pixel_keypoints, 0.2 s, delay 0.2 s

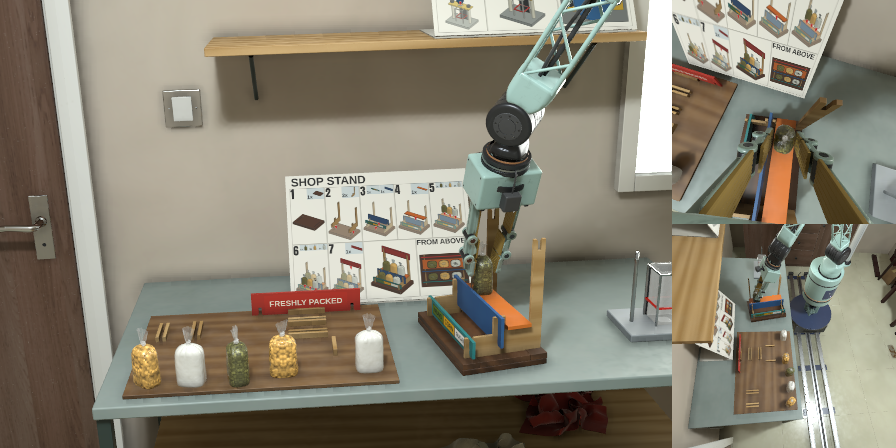R 298 74 1677, -6 79 62, 97 -10 22, 44. Base. Camera 743, -3 -95 -31

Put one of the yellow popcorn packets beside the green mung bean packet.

R660458481635534481664529482 B500500500
